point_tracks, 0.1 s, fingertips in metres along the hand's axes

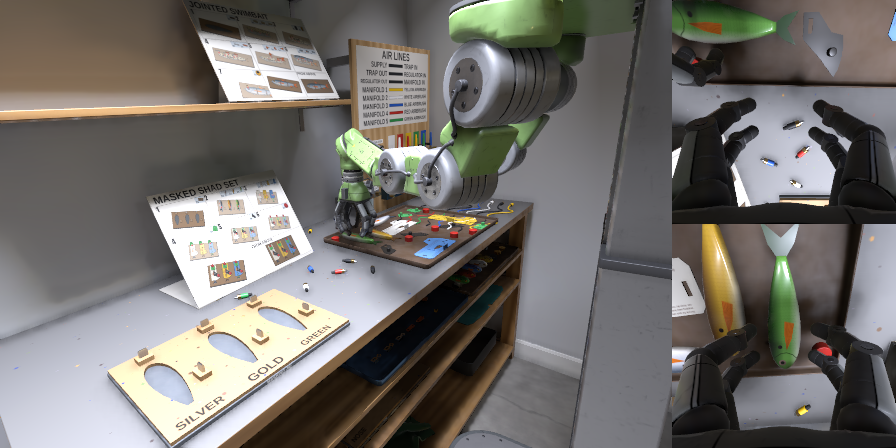R 58 14 1289, 6 96 29, -71 24 -66, 59, tips 18 -38 147, 18 38 146, -18 37 146, -18 -38 147. L 60 15 1135, 6 95 29, 73 16 -66, 63, tips 18 40 146, 18 -39 147, -18 -39 147, -18 39 147. Base. Camera 439, -6 -95 -29
0: (350.2, 193.2, 1.255)
1: (359.4, 224.2, 1.315)
2: (344.0, 229.9, 1.263)
3 thumb: (0.018, -0.038, 0.147)
4 index: (0.018, 0.038, 0.146)
5 middle: (-0.018, 0.037, 0.146)
6 ring: (-0.018, -0.038, 0.147)
10: (352.9, 189.5, 1.100)
11: (365.2, 230.2, 1.108)
12: (344.5, 225.7, 1.163)
13 thumb: (0.018, 0.040, 0.146)
14 index: (0.018, -0.039, 0.147)
15 middle: (-0.018, -0.039, 0.147)
16 ring: (-0.018, 0.039, 0.147)
base: (0.000, 0.000, 0.000)

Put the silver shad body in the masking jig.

0: (350.4, 197.1, 1.256)
1: (358.3, 228.2, 1.314)
2: (345.4, 233.3, 1.269)
3 thumb: (0.018, -0.037, 0.147)
4 index: (0.018, 0.037, 0.146)
5 middle: (-0.018, 0.036, 0.146)
6 ring: (-0.018, -0.037, 0.147)
10: (353.0, 189.5, 1.100)
11: (365.3, 230.3, 1.108)
12: (344.5, 225.6, 1.163)
13 thumb: (0.018, 0.040, 0.147)
